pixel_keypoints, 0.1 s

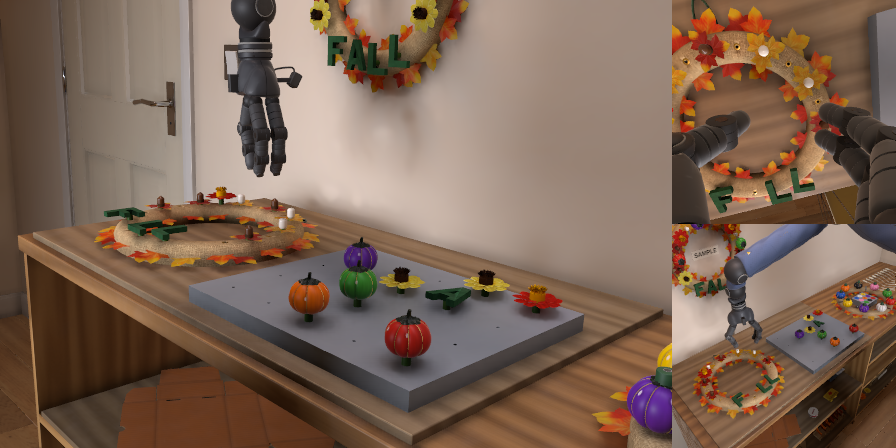R -137 -112 1293, 2 98 21, 41 18 -90, 68, tips 0 -46 176, 15 44 178, -15 44 178. Camera 372, 3 -97 -24

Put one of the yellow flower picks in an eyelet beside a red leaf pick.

R441304456430406457457415457t500500500i500500500m500500500
